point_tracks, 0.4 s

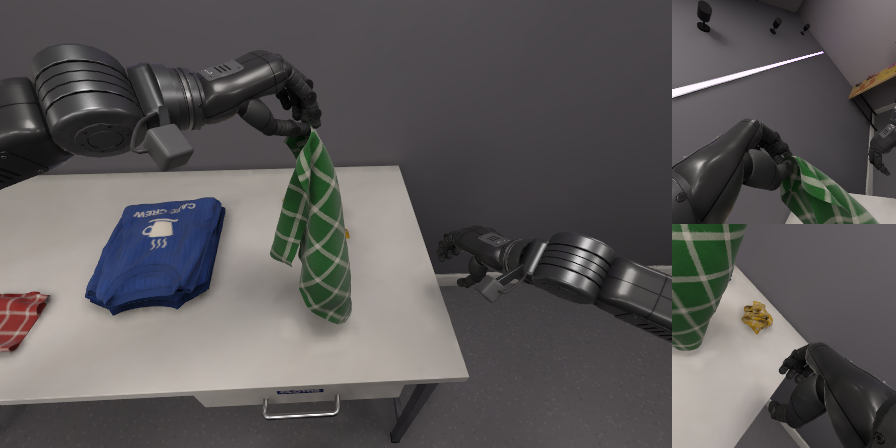R 228 86 597, -8 56 83, -38 -78 49, 42, tips 15 18 124, 21 75 125, 4 76 126, -13 76 122, -28 78 110. L -40 -130 406, 52 25 82, -59 79 13, 0, tips 16 -43 122, 21 -56 125, 4 -54 124, -13 -51 121, -28 -54 109. Base. Head -3 45. Camera 1485, 0 -71 -70
0: (482.1, 234.7, 0.498)
1: (462.0, 281.4, 0.582)
2: (443.8, 253.9, 0.612)
3: (0.015, 0.018, 0.124)
4: (0.021, 0.075, 0.125)
5: (0.004, 0.076, 0.126)
6: (-0.013, 0.076, 0.122)
7: (-0.028, 0.078, 0.110)
10: (232.6, 62.3, 0.307)
11: (300.4, 130.3, 0.407)
12: (309.2, 117.6, 0.404)
13: (0.016, -0.043, 0.122)
14: (0.021, -0.056, 0.125)
15: (0.004, -0.054, 0.124)
16: (-0.013, -0.051, 0.121)
17: (-0.028, -0.054, 0.109)
base: (0.000, 0.000, 0.000)
head: (-0.051, 0.780)

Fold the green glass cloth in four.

0: (482.1, 234.7, 0.498)
1: (462.1, 281.4, 0.582)
2: (443.7, 253.7, 0.613)
4: (0.021, 0.076, 0.125)
6: (-0.013, 0.075, 0.122)
10: (195.3, 7.8, 0.273)
11: (286.1, 86.8, 0.371)
12: (294.5, 71.3, 0.366)
13: (0.016, -0.051, 0.119)
14: (0.021, -0.049, 0.122)
15: (0.004, -0.053, 0.123)
